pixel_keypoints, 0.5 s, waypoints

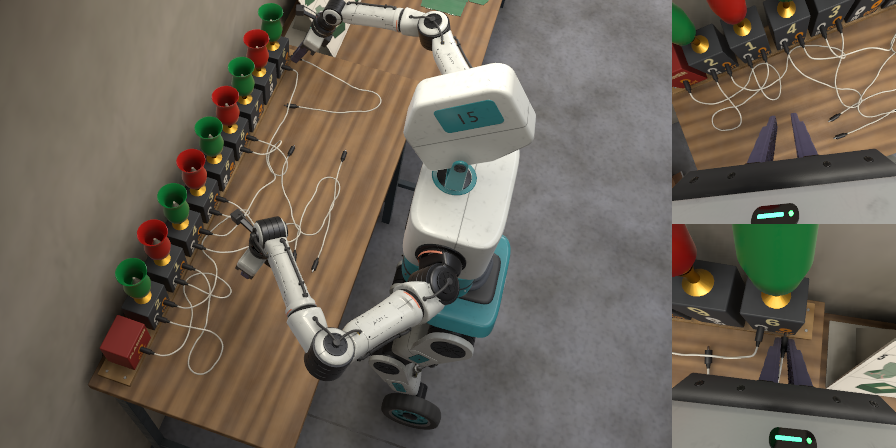R -124 -528 2305, -47 30 83, 32 -82 48, 12. L -210 109 1803, -27 35 90, 51 -73 44, 27. Base. Camera 1804, 3 -50 -87

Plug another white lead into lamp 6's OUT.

R470217501452249502455242500 L423541500 B500500500
